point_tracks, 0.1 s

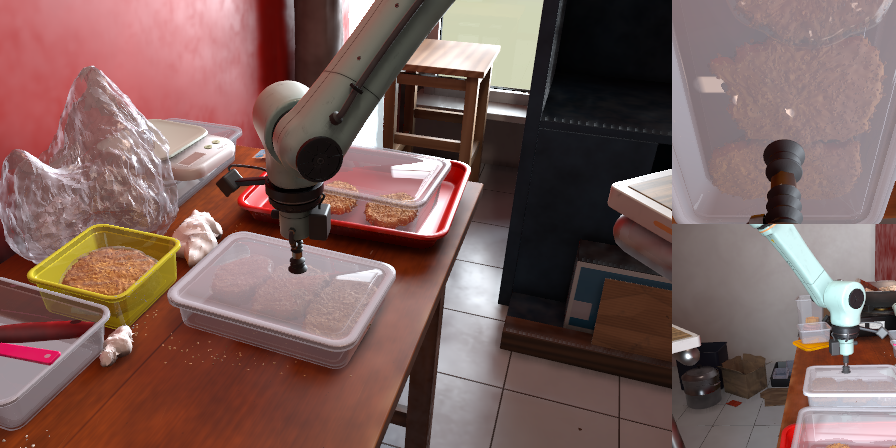R -49 57 830, 0 87 50, 17 -49 85, 40. Camera 534, 0 -87 -50
0: (293.5, 183.7, 0.770)
1: (291.5, 281.1, 0.804)
2: (301.8, 255.3, 0.855)

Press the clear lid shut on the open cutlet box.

0: (297.9, 149.3, 0.747)
1: (295.7, 251.0, 0.781)
2: (306.0, 226.3, 0.833)
